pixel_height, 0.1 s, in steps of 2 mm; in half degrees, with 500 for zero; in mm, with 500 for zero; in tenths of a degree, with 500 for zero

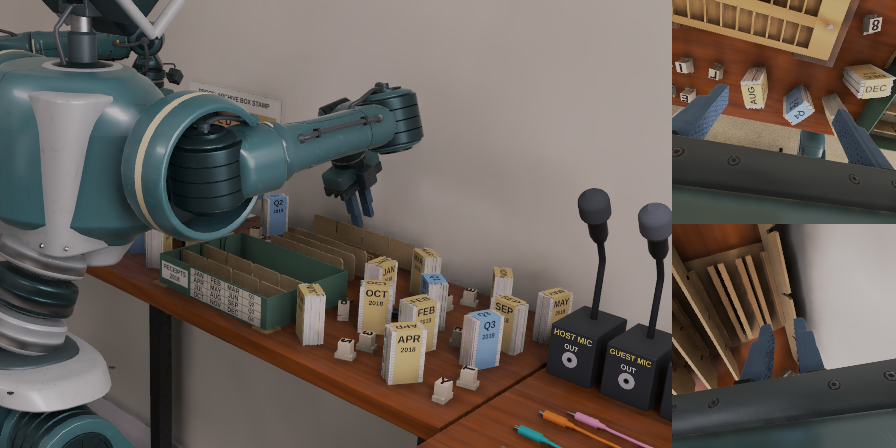R 76 482 1581, 27 92 29, 62 -39 68, 22. L -342 394 1653, -1 100 -1, 74 0 -67, 110. Base. Camera 1377, 2 30 95, 100 -5 0

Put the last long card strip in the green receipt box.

R364213447502500498500 L146148491 B500500500
